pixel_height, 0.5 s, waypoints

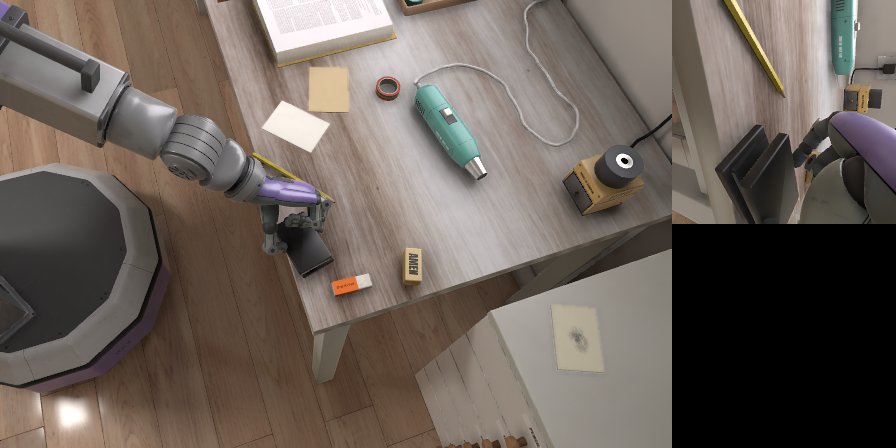R -11 762 312, 27 74 -62, 83 14 53, 26, tips 16 14 108, 16 79 107, 7 32 70, -8 28 65, -17 31 56. Camera 796, 5 91 41, 100 -5 0

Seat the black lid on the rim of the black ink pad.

R305243018497499499485t500506499i501494499m500500500r500500499l500500500
